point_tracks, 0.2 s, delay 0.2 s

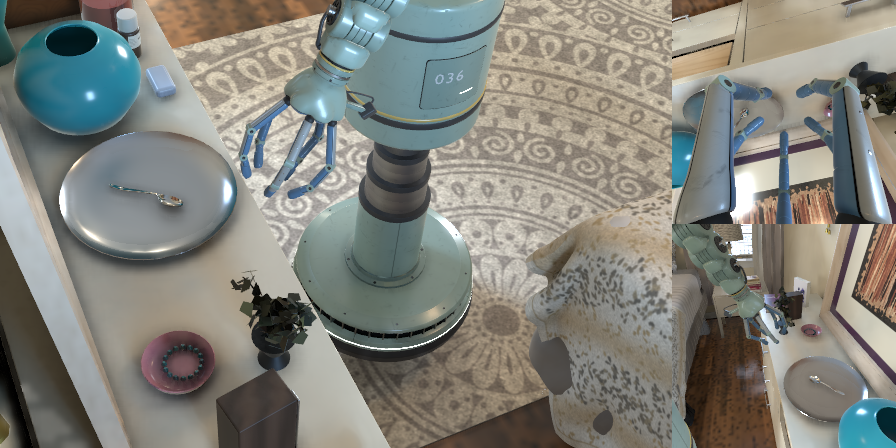R -101 -72 1558, -46 75 47, -53 18 -83, 66, tips 0 -39 192, 37 -12 192, 23 32 192, -23 32 192, -37 -12 192. Camera 1275, 6 -66 -75
0: (305.0, 115.4, 1.502)
1: (286.3, 173.0, 1.593)
2: (254.1, 180.9, 1.522)
3: (0.000, -0.039, 0.192)
4: (0.037, -0.012, 0.192)
5: (0.023, 0.032, 0.192)
6: (-0.023, 0.032, 0.192)
7: (-0.037, -0.012, 0.192)

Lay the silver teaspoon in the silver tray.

0: (305.0, 115.3, 1.501)
1: (286.4, 173.5, 1.592)
2: (254.2, 181.0, 1.520)
4: (0.038, -0.012, 0.192)
6: (-0.024, 0.033, 0.192)
7: (-0.037, -0.013, 0.192)
